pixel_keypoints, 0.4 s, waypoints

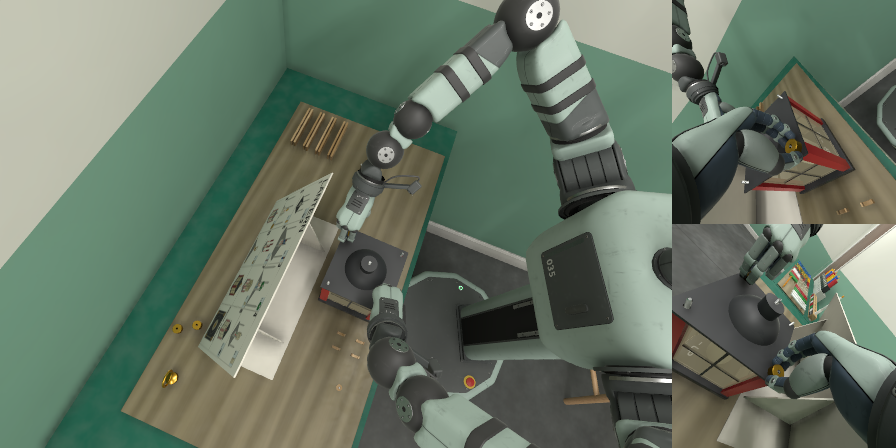R 35 17 743, -11 43 89, -50 75 -43, 14, tips 13 25 104, 20 51 105, 5 53 106, -8 34 49. L 98 169 686, -8 31 95, -19 93 -32, 15, tips 13 -25 104, 20 -53 105, 5 -52 105, -8 -34 49. Base. Camera 880, 8 -38 -92

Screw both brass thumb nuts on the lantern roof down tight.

R526474499518508495510510508t500512497i499495499m500492496r500501499 L557609501542624505551617495t500490497i499504499m500506498r500499499 B500500500
